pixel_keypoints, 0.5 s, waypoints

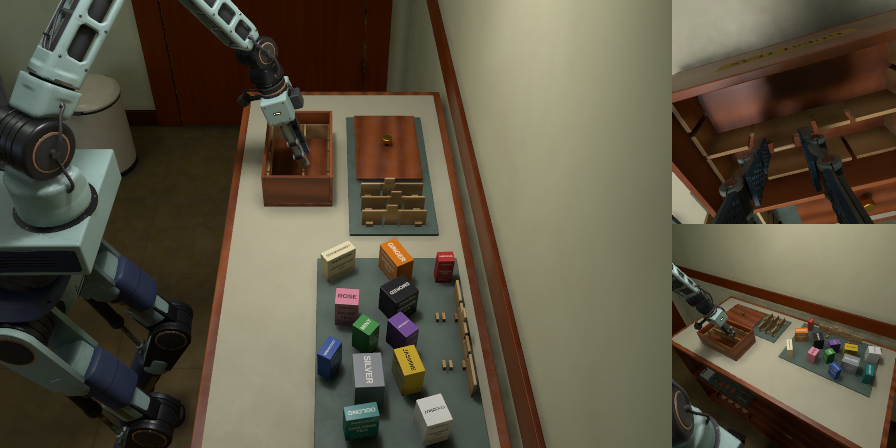R -80 -168 1579, 30 68 67, 0 -70 71, 36. Base. Camera 1077, 1 -71 -71

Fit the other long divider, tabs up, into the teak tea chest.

R450306466 B500500500
